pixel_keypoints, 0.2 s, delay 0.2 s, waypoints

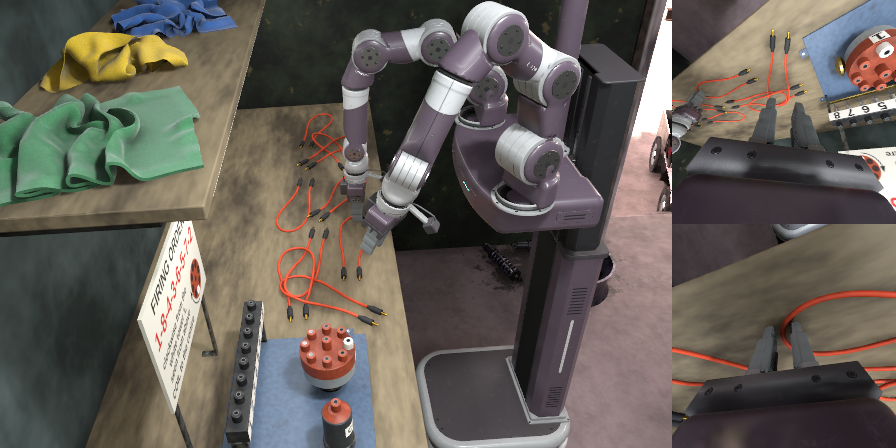R 65 -29 1740, 6 81 58, -9 59 -80, 23. L 77 40 1234, -26 62 74, -61 49 -62, 24. Base. Camera 1831, -6 -81 -58

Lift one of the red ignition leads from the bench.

R519434500 L553472500 B500500500
